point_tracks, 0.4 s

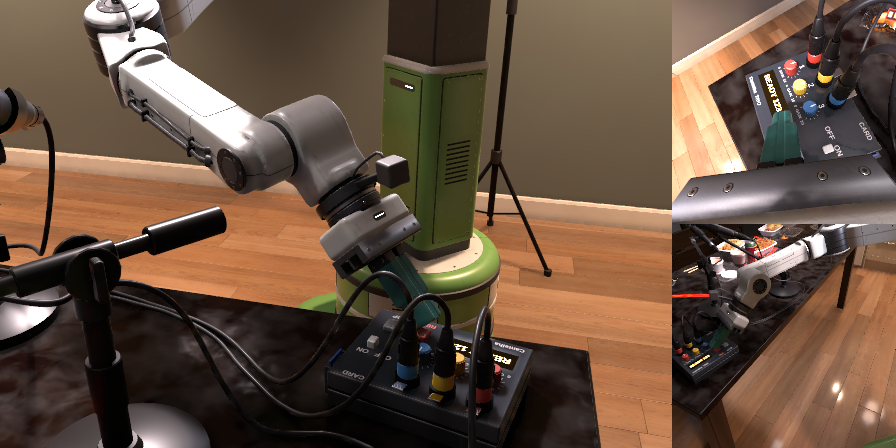R 89 92 672, 54 83 -12, -64 32 -69, 0. Camera 436, 0 -91 -42
0: (357.9, 215.7, 0.686)
1: (426.8, 308.1, 0.679)
2: (416.1, 316.2, 0.665)

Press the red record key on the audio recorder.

0: (358.0, 219.2, 0.688)
1: (426.8, 311.4, 0.680)
2: (416.1, 319.5, 0.666)
